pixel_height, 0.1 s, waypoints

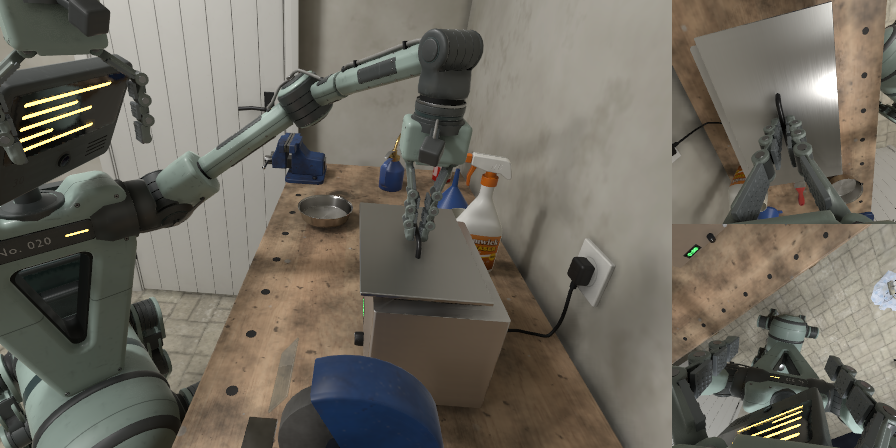R -283 162 449, 0 100 0, -75 0 -66, 116. L 135 286 522, -2 100 1, -100 -2 5, 7. Camera 522, 2 48 88, 100 -5 0

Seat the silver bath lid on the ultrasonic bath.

R086149360 L429231226500500499493
